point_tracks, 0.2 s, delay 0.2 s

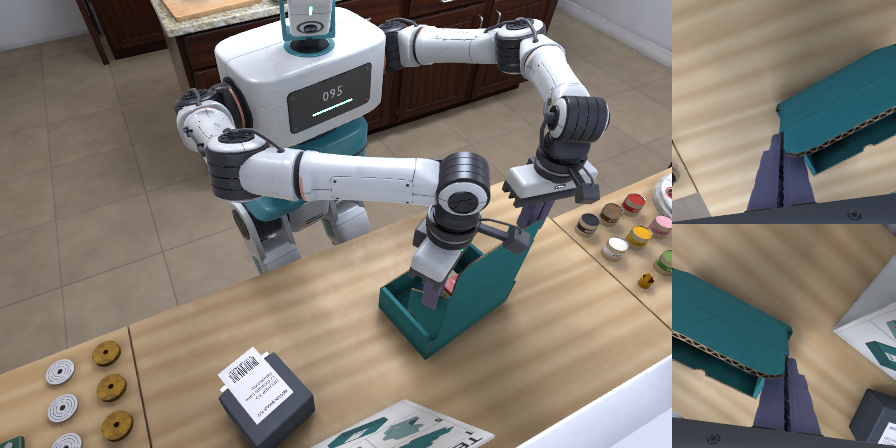R 158 122 738, 1 66 75, -58 62 -53, 2. L 341 25 816, 1 66 75, -97 19 -15, 2. Base. Camera 826, -1 -66 -75
0: (442.9, 252.3, 0.648)
1: (433.6, 292.2, 0.744)
2: (427.4, 301.5, 0.732)
10: (543.7, 189.6, 0.727)
11: (516.3, 238.1, 0.815)
12: (527.2, 235.7, 0.818)
base: (0.000, 0.000, 0.000)

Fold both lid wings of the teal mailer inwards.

0: (430.4, 237.6, 0.674)
1: (431.0, 285.9, 0.758)
2: (421.8, 291.6, 0.750)
10: (522.2, 183.0, 0.748)
11: (506.4, 237.3, 0.824)
12: (513.7, 232.5, 0.831)
